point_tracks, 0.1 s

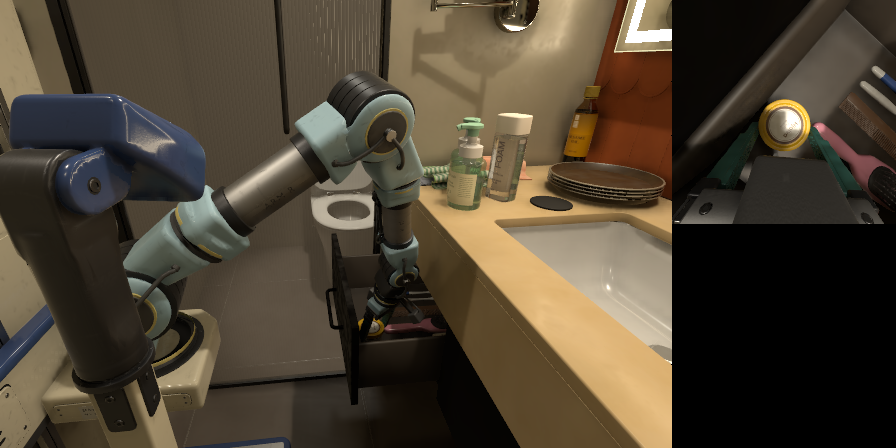R 95 271 902, -15 75 65, 76 -34 56, 70. Camera 1117, -1 -91 -42
0: (383.5, 300.5, 0.825)
1: (359.8, 338.4, 0.877)
2: (384.4, 320.4, 0.928)

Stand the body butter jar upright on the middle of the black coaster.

0: (383.2, 299.6, 0.824)
1: (360.0, 337.1, 0.877)
2: (383.7, 319.9, 0.926)
